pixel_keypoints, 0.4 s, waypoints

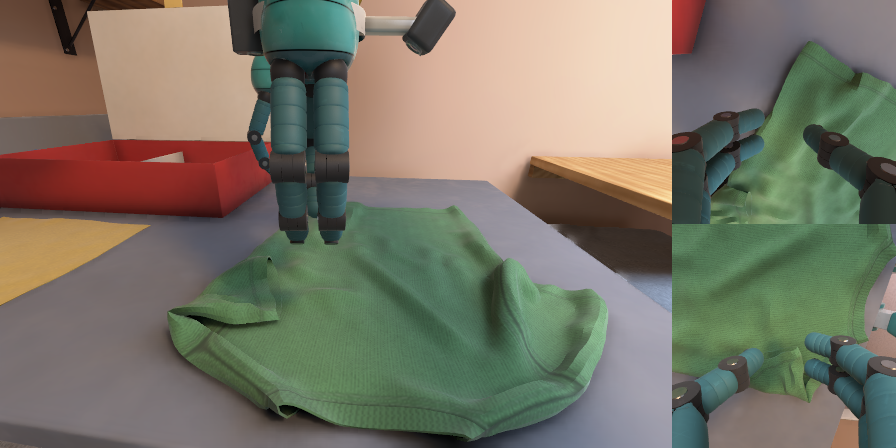R -16 -11 219, 0 93 37, 4 37 -93, 32, tips 0 -25 146, 12 24 147, -12 24 146. L -60 -81 412, 0 93 37, 96 -10 26, 30, tips 0 24 145, 12 -23 147, -12 -23 146. Base. Head 8 22. Camera 965, 0 -93 -37

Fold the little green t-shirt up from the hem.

R393288505419528514407583498t500500500i500500500m500500500 L464318644482439610453439648t500501500i500501499m500500500 B500500500
